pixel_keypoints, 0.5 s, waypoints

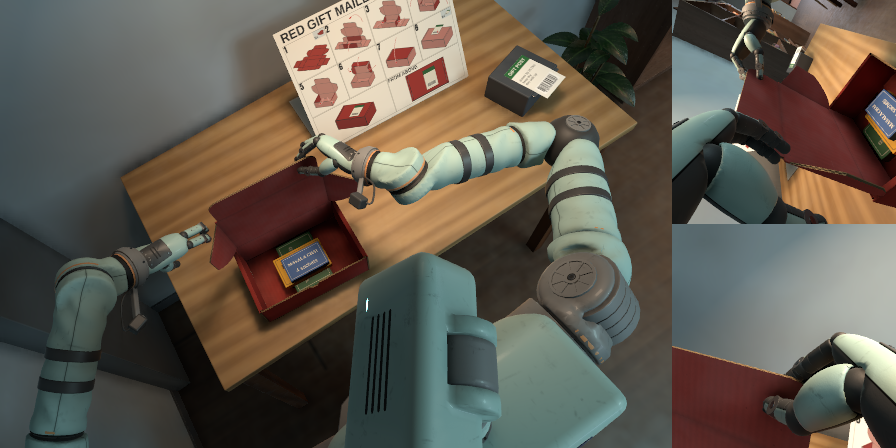R -61 -100 894, -70 33 64, -46 -89 -4, 0, tips 15 37 103, 15 47 105, 4 46 104. L -256 47 882, 11 5 99, -74 67 5, 59, tips 13 -3 105, 18 -75 105, 3 -75 105. Base. Camera 1811, -12 -42 -90

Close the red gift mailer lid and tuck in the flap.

R533439536477452525471435511t499513494i501485493m500495498 L323539500339560500371516500t500500500i500500499m500500500
